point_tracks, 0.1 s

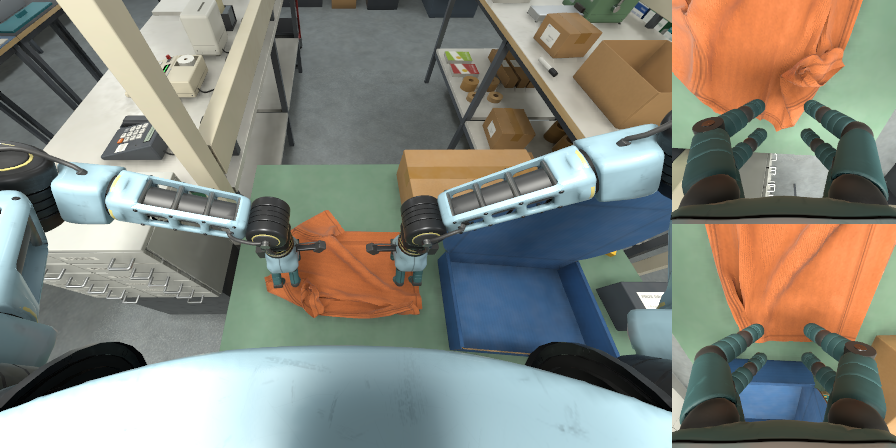R 163 106 604, 8 50 86, 1 -87 50, 40, tips 18 -28 131, 19 28 131, -19 28 131, -19 -28 131. L -113 108 601, 0 50 87, 8 86 -50, 39, tips 18 28 131, 19 -27 131, -19 -28 131, -19 28 131. Base. Head 0 60. Camera 695, 0 -50 -87
0: (410.5, 245.6, 0.501)
1: (403.1, 278.2, 0.589)
2: (400.0, 254.8, 0.619)
3: (0.018, -0.028, 0.131)
4: (0.019, 0.028, 0.131)
5: (-0.019, 0.028, 0.131)
6: (-0.019, -0.028, 0.131)
10: (279.5, 247.1, 0.497)
11: (288.7, 279.3, 0.586)
12: (289.1, 256.1, 0.615)
13: (0.018, 0.028, 0.131)
14: (0.019, -0.027, 0.131)
15: (-0.019, -0.028, 0.131)
16: (-0.019, 0.028, 0.131)
base: (0.000, 0.000, 0.000)
head: (0.000, 1.050)

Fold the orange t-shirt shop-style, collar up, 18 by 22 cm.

0: (402.1, 239.3, 0.517)
1: (399.2, 271.5, 0.605)
2: (396.2, 248.8, 0.635)
4: (0.019, 0.029, 0.131)
5: (-0.019, 0.029, 0.131)
6: (-0.019, -0.029, 0.131)
10: (286.4, 234.7, 0.515)
11: (295.2, 267.5, 0.605)
12: (293.5, 245.5, 0.634)
14: (0.019, -0.028, 0.131)
head: (-0.002, 1.049)
